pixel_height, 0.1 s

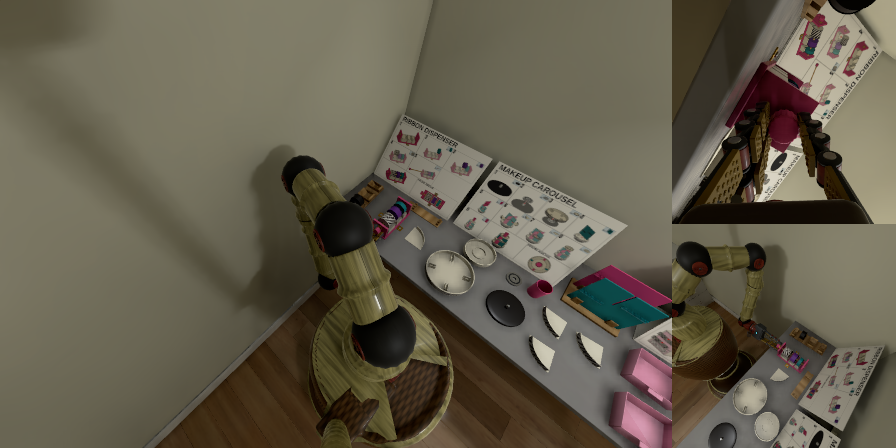R 163 880 549, 67 4 75, -41 -82 40, 28. Base. Camera 931, 0 83 55, 100 0 0

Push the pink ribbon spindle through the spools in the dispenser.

R375230052544501546494 B500500500
